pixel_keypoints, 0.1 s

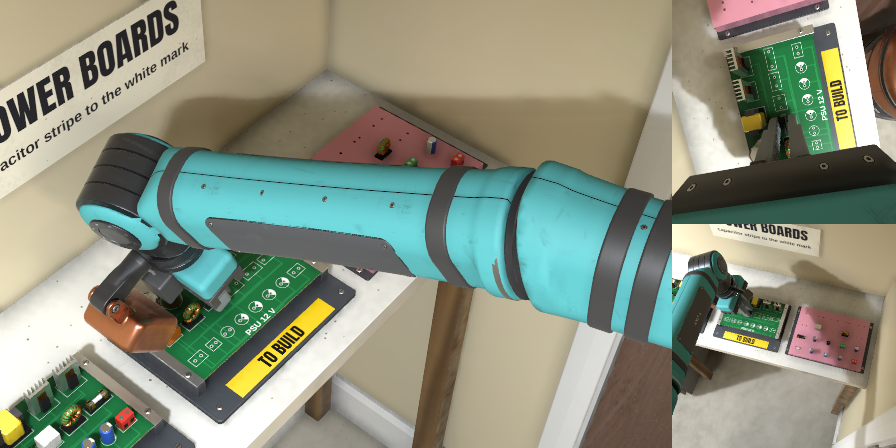R -132 74 1081, 19 46 87, 78 47 -41, 13. Camera 873, 3 -68 -73

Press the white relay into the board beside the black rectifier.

R339525498362585500389614497
